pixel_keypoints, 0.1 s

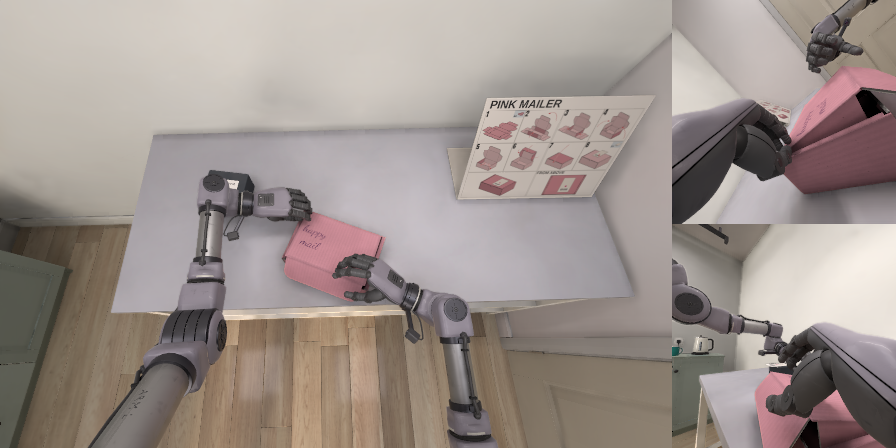R 19 141 689, -86 15 48, -37 -84 -39, 50, tips 15 14 125, 23 79 126, 5 80 125, -14 80 122, -35 80 109. L -97 -18 808, 56 22 80, -83 20 53, 4, tips 18 -48 117, 22 -68 126, 5 -67 125, -13 -68 122, -32 -68 109. Base. Camera 1606, 0 -36 -93

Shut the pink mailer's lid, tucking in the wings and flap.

R556583488513606491502569487t500499500i500500500m500500500r500500500l501499500 L451480527471500535489495514t495538509i500500500m500499500r500500500l500500500 B500500500
